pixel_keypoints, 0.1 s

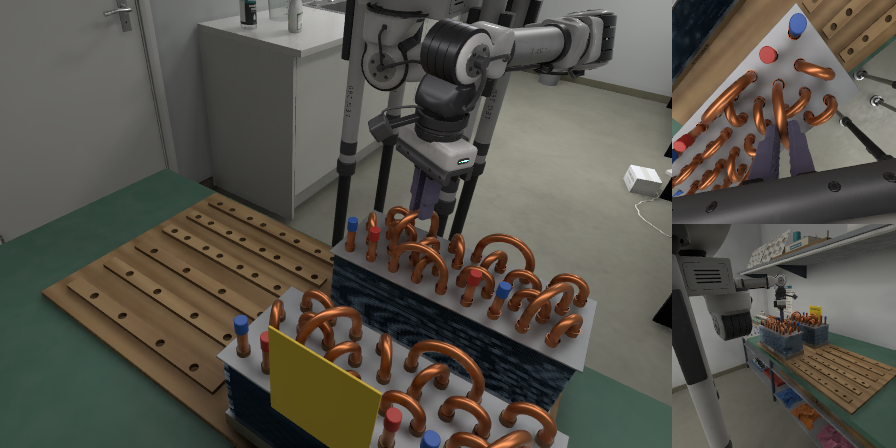R 128 -25 647, -6 80 59, -46 -55 70, 11. Base. Camera 596, 7 -80 -59

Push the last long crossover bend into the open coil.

R598372509587487514579476502 B500500500
